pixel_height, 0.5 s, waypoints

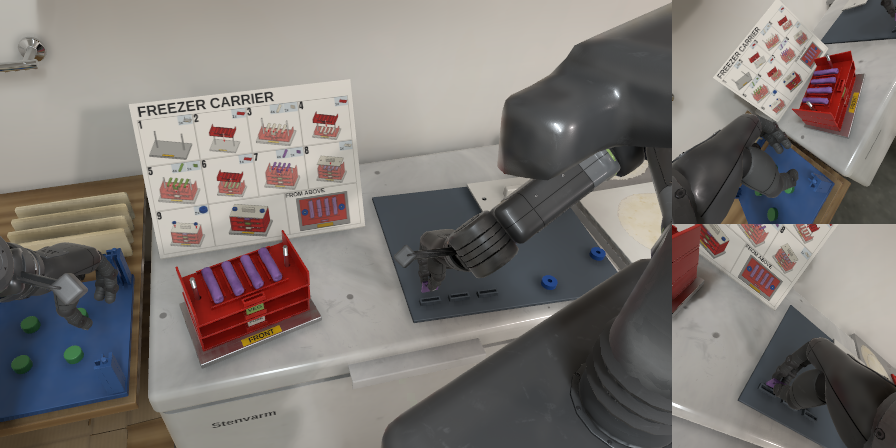R 166 710 598, 0 100 0, -17 0 99, 0, tips 15 39 124, 24 52 126, 7 54 125, -9 41 57, -21 40 52. L -333 590 448, 0 100 0, -24 0 -97, 31, tips 15 -24 124, 23 -70 125, 6 -70 125, -10 -40 66, -21 -39 60. Base. Camera 782, 0 69 72, 100 0 0

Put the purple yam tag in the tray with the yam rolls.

R375269122487487492501t502514494i497491496m499493496r499503499l500500500 L093307192500500500501t500500500i501499500m500500501r500501499l500500500 B500500500
